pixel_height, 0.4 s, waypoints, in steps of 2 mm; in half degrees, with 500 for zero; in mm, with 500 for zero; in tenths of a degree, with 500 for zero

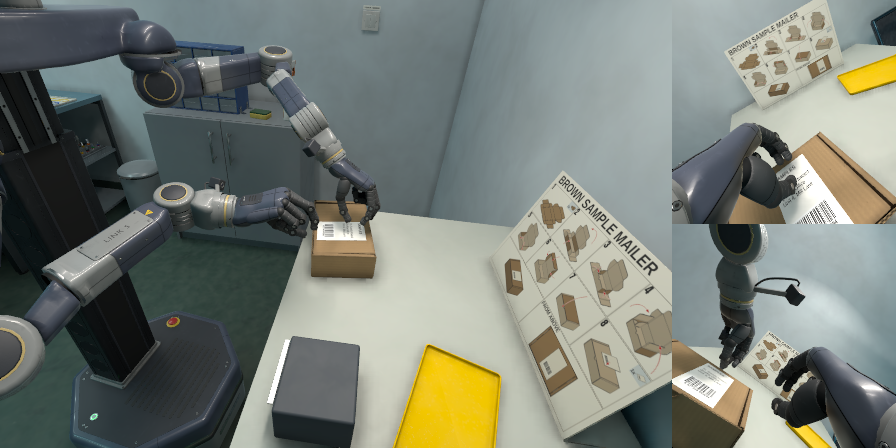R -37 374 534, 74 67 6, 67 -74 5, 16, tips 15 32 124, 24 62 126, 6 62 125, -10 40 66, -21 39 59. L 71 415 639, 3 97 -22, -98 7 16, 21, tips 15 -30 123, 23 -65 124, 6 -67 124, -10 -40 65, -21 -39 59. Base. Camera 1319, 3 56 83, 100 -6 0

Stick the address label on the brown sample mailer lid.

R307241481499496512499t500500500m500499500r500500500l500500500 L339217450501489506498t500500501i500500500m500501501l500500500 B500500500
